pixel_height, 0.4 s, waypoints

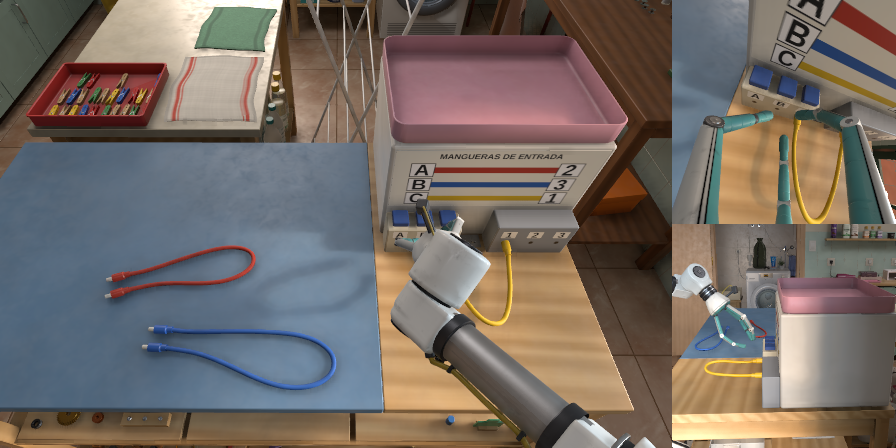R 187 667 462, 15 75 64, 97 0 -22, 40, tips 0 -26 200, 23 13 199, -23 13 200. Camera 771, 0 79 61, 100 0 0

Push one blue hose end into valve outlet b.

R353252120503442500501t500500500i500500500m500500500
